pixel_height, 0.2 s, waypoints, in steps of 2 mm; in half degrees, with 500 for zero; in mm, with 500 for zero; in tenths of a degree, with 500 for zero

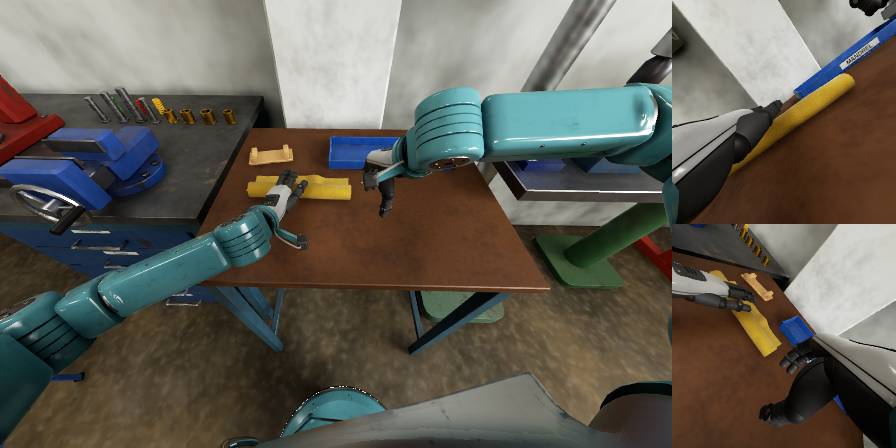R 83 324 332, 0 100 0, -24 0 97, 62, tips 15 8 124, 21 85 125, 4 85 125. L -110 426 384, 13 90 42, 1 42 -91, 30, tips 55 -103 75, 27 -143 97, 4 -153 102. Base. Camera 1269, 0 78 63, 100 0 0

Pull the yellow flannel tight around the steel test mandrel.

R375196473500500500499t500500500i500500500m500500500 L292218416500500500500t500500500i500500500m500500500
